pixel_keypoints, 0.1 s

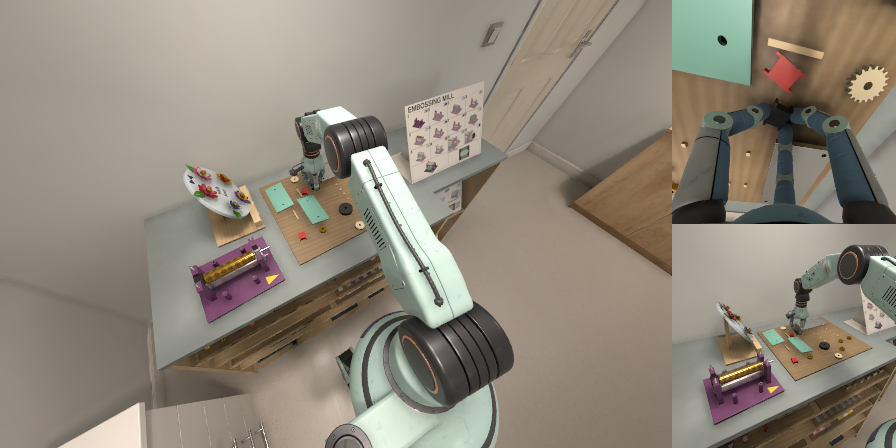R -87 -168 927, 0 57 82, -23 -80 55, 21, tips 0 -26 147, 12 9 147, -12 9 147. Base. Camera 691, 0 -57 -82

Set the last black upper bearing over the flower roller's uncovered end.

R476404500479441505477435496t500511496i499493498m501493498
